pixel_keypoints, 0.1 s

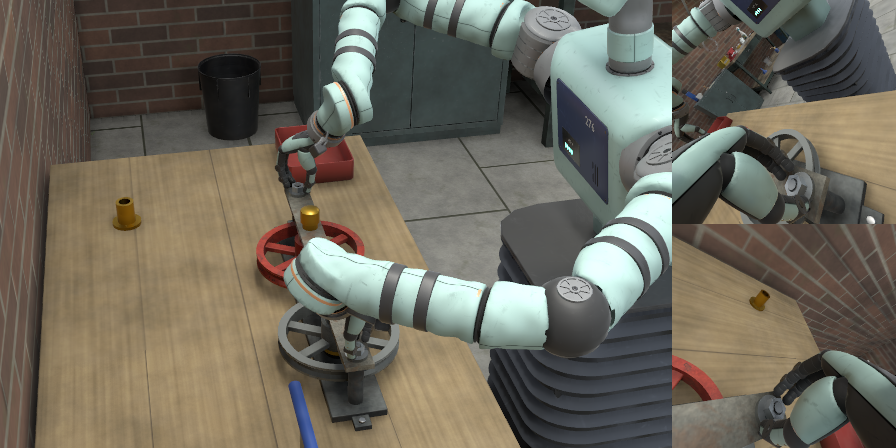R -67 -68 1716, 0 85 52, -79 -32 52, 27, tips 12 19 104, 18 59 105, 3 59 105. L 28 161 1348, 0 84 55, -34 51 -79, 28, tips 13 -19 105, 18 -60 105, 4 -59 105. Base. Camera 970, 0 -85 -53

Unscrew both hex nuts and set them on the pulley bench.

R459346499471447499450432502t500500500i500500500m500500500 L521569501512693499527660501t500501500i500500500m500500500 B500500500
